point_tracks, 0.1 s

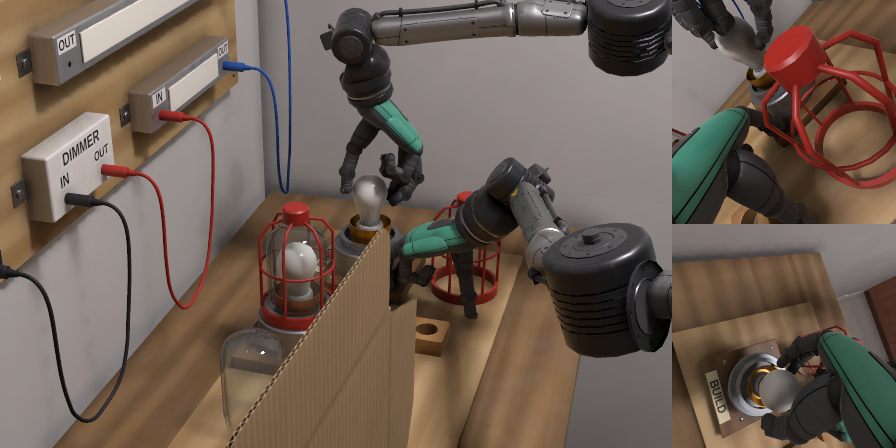R 47 -47 1426, -32 90 31, 89 16 44, 55, tips 15 12 124, 24 82 125, 6 81 125, -10 40 66, -21 39 60. L 124 92 1385, -6 87 48, 83 32 -46, 96, tips 15 12 123, 23 -106 124, 6 -106 125, -10 -41 67, -21 -39 60. Base. Camera 736, -1 -90 -45
0: (399.8, 105.3, 1.389)
1: (345.5, 183.1, 1.410)
2: (393.7, 193.0, 1.442)
3: (0.015, 0.012, 0.124)
4: (0.024, 0.082, 0.125)
5: (0.006, 0.081, 0.125)
6: (-0.010, 0.040, 0.066)
7: (-0.021, 0.039, 0.060)
10: (439.8, 213.1, 1.328)
11: (468.9, 309.1, 1.358)
12: (392.0, 278.5, 1.412)
13: (0.015, 0.012, 0.123)
14: (0.023, -0.106, 0.124)
15: (0.006, -0.106, 0.125)
16: (-0.010, -0.041, 0.067)
17: (-0.021, -0.039, 0.060)
base: (0.000, 0.000, 0.000)

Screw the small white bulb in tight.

0: (391.4, 101.9, 1.404)
1: (350.0, 186.8, 1.401)
2: (387.0, 189.5, 1.455)
5: (0.006, 0.082, 0.125)
10: (436.7, 218.1, 1.332)
11: (468.7, 313.4, 1.360)
12: (391.7, 285.1, 1.416)
15: (0.006, -0.105, 0.126)
17: (-0.021, -0.038, 0.061)
